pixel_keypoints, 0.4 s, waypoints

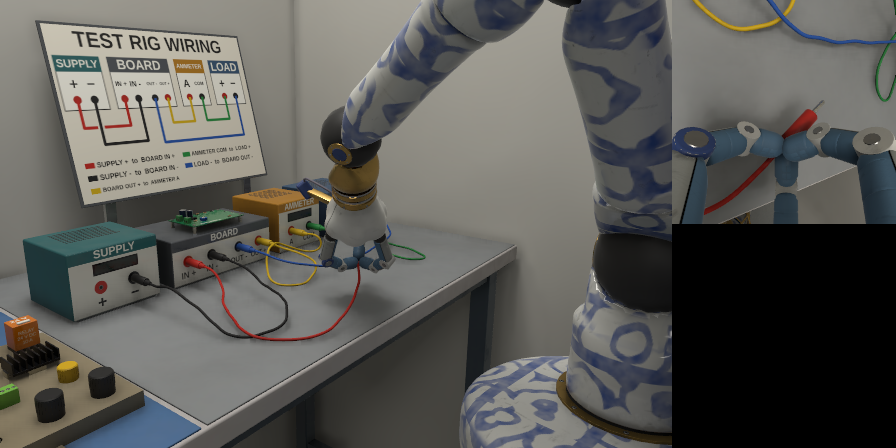R 35 61 865, 7 66 75, 91 -35 23, 1, tips 0 -9 133, 7 4 129, -7 6 133. Base. Camera 323, 0 -97 -25

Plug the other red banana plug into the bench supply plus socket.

R455469442448557446458550449t500509495i494497497m510492492 B500500500
